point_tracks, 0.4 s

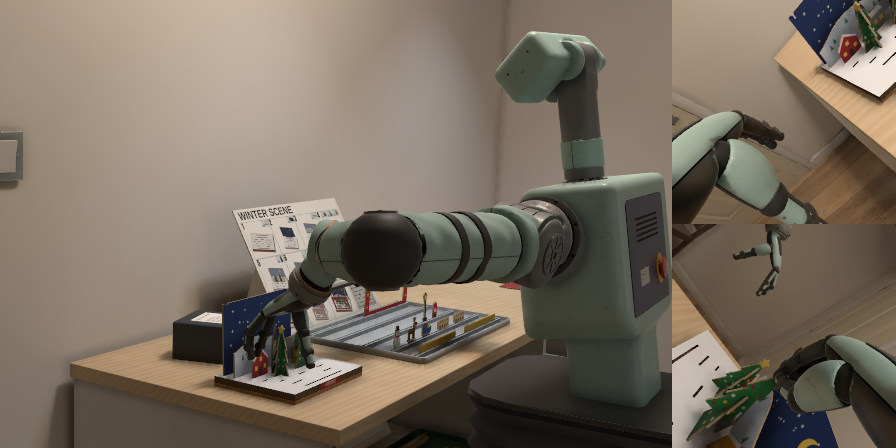R -55 157 1757, -43 89 -15, -44 -34 -83, 0, tips 18 53 96, 19 63 106, 4 61 105. L -81 200 1429, -3 99 12, 86 9 -51, 81, tips 13 10 103, 18 -89 104, 3 -90 105. Base. Camera 508, 4 -99 -13
0: (332.9, 249.9, 1.774)
1: (307.7, 309.6, 1.765)
2: (302.7, 306.7, 1.748)
3: (0.018, 0.053, 0.096)
4: (0.019, 0.063, 0.106)
5: (0.004, 0.061, 0.105)
10: (283.1, 277.3, 1.415)
11: (309.2, 361.3, 1.404)
12: (253.7, 350.4, 1.455)
13: (0.013, 0.010, 0.103)
14: (0.018, -0.089, 0.104)
15: (0.003, -0.090, 0.105)
base: (0.000, 0.000, 0.000)

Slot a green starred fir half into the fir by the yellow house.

0: (332.2, 253.9, 1.775)
1: (307.1, 313.6, 1.766)
2: (302.1, 310.7, 1.750)
3: (0.018, 0.053, 0.095)
4: (0.018, 0.061, 0.106)
10: (283.2, 277.2, 1.415)
11: (309.3, 361.3, 1.404)
12: (253.8, 350.4, 1.455)
